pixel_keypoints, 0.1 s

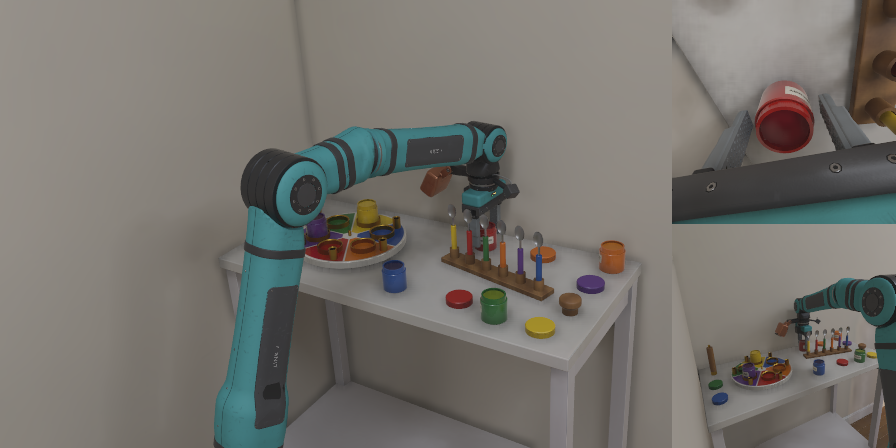R 341 25 1757, 11 90 42, -67 38 -64, 70. Base. Camera 1690, -11 -90 -42

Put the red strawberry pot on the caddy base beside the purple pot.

R646442500654507494640522505
